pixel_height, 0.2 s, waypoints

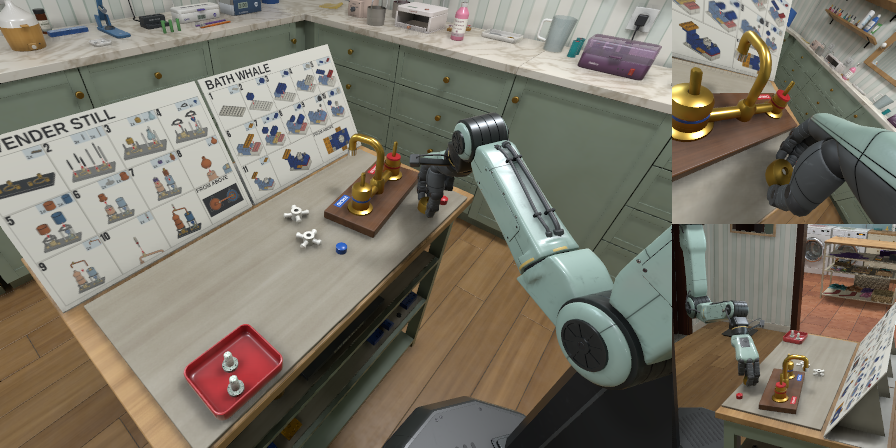R 234 511 685, 0 100 0, 3 0 100, 38, tips 20 26 148, 30 83 150, 8 83 150, -13 49 71. Base. Camera 561, 2 65 76, 100 -4 0

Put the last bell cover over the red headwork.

R429183095500500500485t501515497i499493498m500493497r500501497 B500500501
